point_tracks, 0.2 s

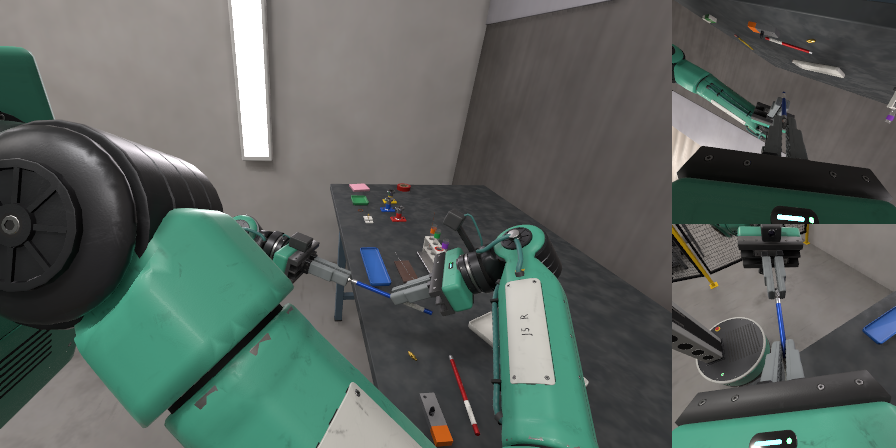R 112 125 564, -77 37 52, 34 -44 83, 7. L 13 98 591, 92 35 -19, 29 -25 92, 6. Camera 517, 5 -89 -45
0: (465.3, 274.1, 0.503)
1: (397.3, 298.7, 0.553)
2: (399.9, 289.3, 0.575)
10: (284.3, 252.1, 0.614)
11: (343.7, 273.0, 0.603)
12: (339.8, 278.8, 0.579)

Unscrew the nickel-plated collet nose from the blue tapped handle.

0: (465.3, 274.1, 0.502)
1: (397.6, 297.3, 0.556)
2: (399.6, 290.2, 0.573)
10: (284.6, 251.8, 0.614)
11: (342.6, 276.0, 0.601)
12: (341.3, 276.0, 0.581)
